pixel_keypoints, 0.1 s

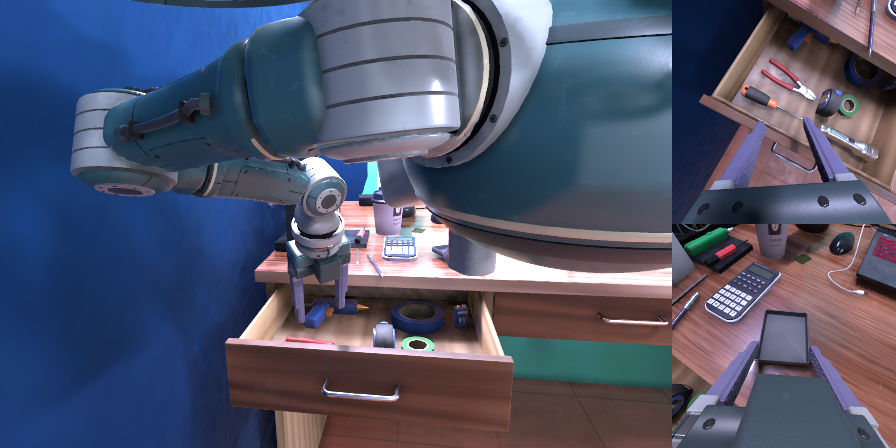R 275 58 929, -20 52 83, 95 -10 29, 74. L -25 129 683, -1 76 65, 91 -27 33, 56. Camera 451, -3 -97 -25

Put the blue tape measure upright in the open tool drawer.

R657488531620532546660530517 L452521470477603467434634447
